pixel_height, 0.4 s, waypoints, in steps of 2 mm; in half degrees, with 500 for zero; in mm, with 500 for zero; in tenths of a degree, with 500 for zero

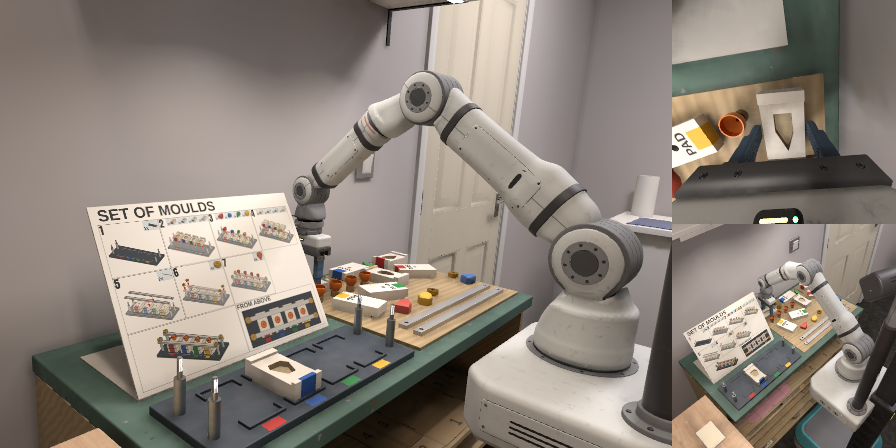R -51 366 1179, 0 100 0, -73 0 69, 64. Base. Camera 1286, 1 18 98, 100 -6 0

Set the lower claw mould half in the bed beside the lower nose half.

R305285453500500500500 B500500500
